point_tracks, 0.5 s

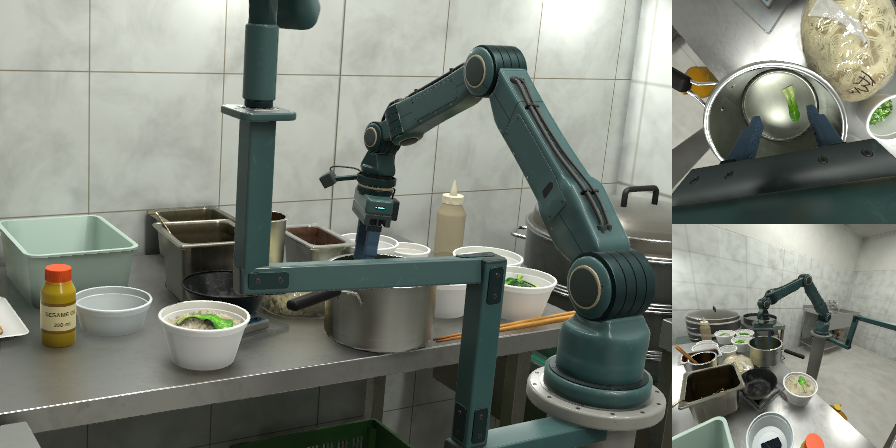R 50 61 1743, -15 96 22, -17 -24 95, 62. Camera 1409, 7 -97 -24
0: (373.3, 192.1, 1.716)
1: (367.6, 264.0, 1.704)
2: (358.6, 251.2, 1.781)

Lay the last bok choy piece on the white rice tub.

0: (375.9, 219.7, 1.734)
1: (370.1, 291.0, 1.721)
2: (361.4, 277.2, 1.799)
